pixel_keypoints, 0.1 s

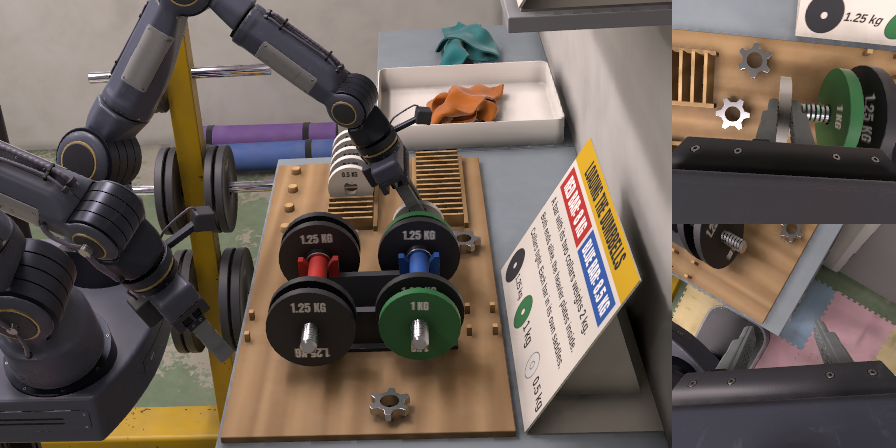R -160 139 1372, 44 64 63, 52 39 -76, 69. L 137 -26 1843, 50 76 41, -5 50 -87, 13. Base. Camera 1853, -7 -87 -49

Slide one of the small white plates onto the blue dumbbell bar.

R320577500 L546392497580482499580470496 B500500500
